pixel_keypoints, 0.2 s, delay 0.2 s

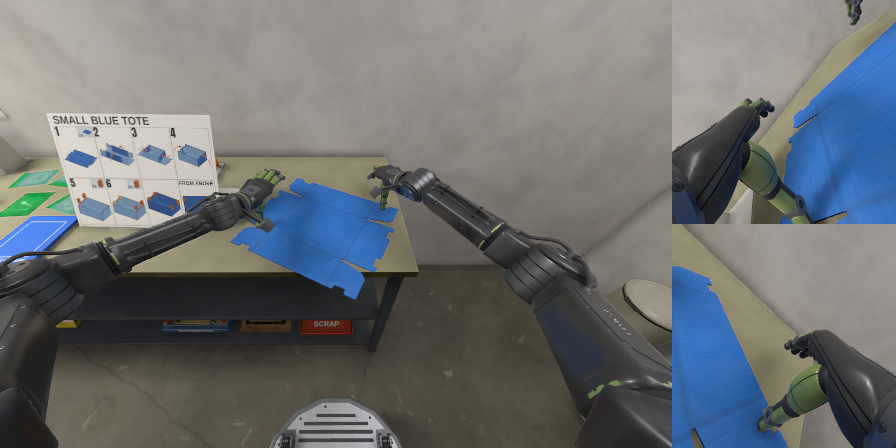R 135 -109 778, -11 39 92, -28 -90 34, 96, tips 16 -12 123, 21 106 124, 4 106 125, -13 107 122, -28 104 102. L -203 -69 739, 2 22 98, -38 91 -19, 96, tips 18 37 106, 21 -130 107, 4 -130 108, -13 -131 104, -30 -124 85. Base. Head 0 46. Camera 520, 0 -70 -72

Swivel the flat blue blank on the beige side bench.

R551418502546473502534429502t499500500r500500500 L422473421429518433446464434t500502497i500500500r500500500l500499499 B500500500
